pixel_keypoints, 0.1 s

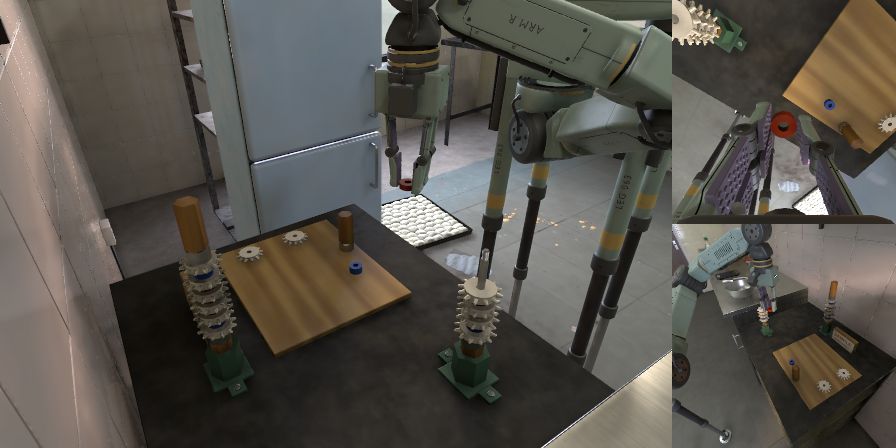R 103 -70 633, 5 85 52, -90 -19 39, 23. Base. Camera 525, -5 -86 -51

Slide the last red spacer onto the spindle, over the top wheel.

R599304421607444425580436430 B500500500
